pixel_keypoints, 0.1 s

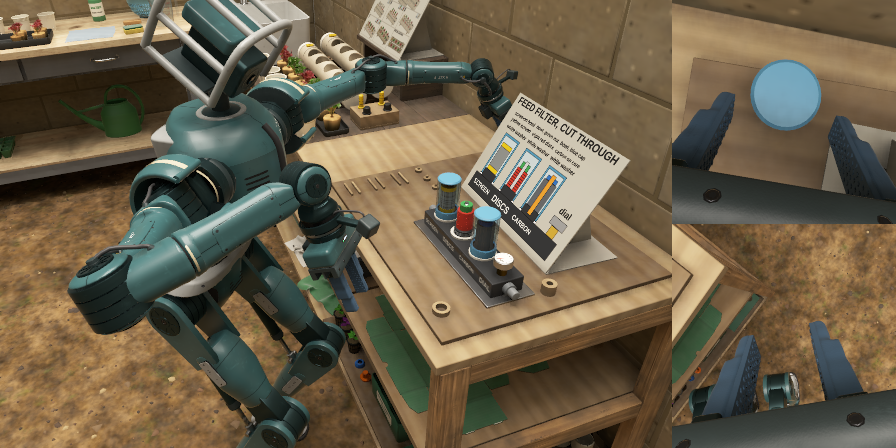R 31 114 903, 37 83 41, -35 53 -77, 39. L 502 -281 1641, 51 63 59, 28 53 -80, 72. Base. Camera 834, -4 -83 -55

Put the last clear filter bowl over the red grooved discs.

R491512500 L657316505679372505662352505 B500500500
